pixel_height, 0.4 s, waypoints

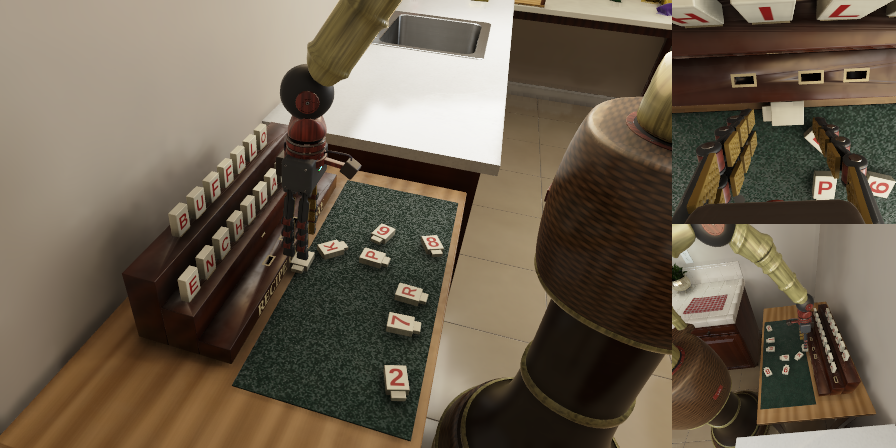R -30 572 726, -1 100 0, 30 0 95, 64. Camera 645, 3 60 80, 100 -5 0

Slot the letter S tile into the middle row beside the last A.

R302255024
